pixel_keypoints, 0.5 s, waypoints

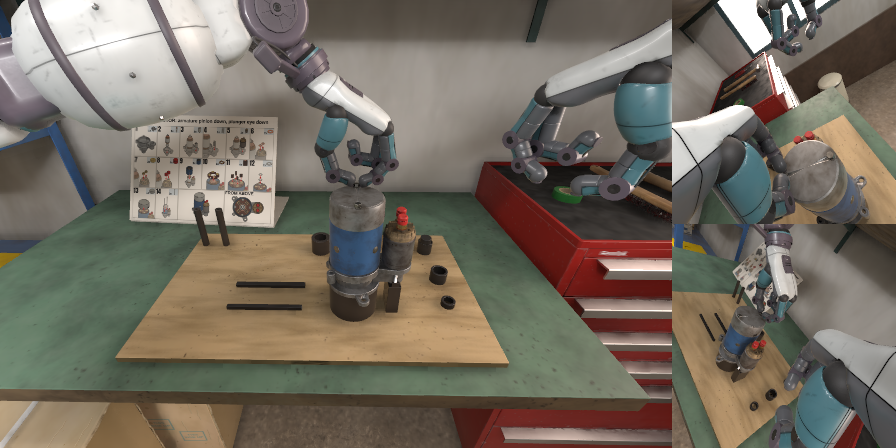R 249 -41 334, 0 85 52, -52 -45 73, 12, tips 24 36 134, 26 81 136, 9 54 93. L 33 -63 481, -1 85 53, -100 4 -8, 0, tips 24 -46 133, 27 -70 136, 9 -53 84. Base. Camera 436, 0 -86 -52

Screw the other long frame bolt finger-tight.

R769264500736453495702436505t500500500i500500500m500500500 L524325500515440510525444485t501495497i501507496m500499496 B500500500
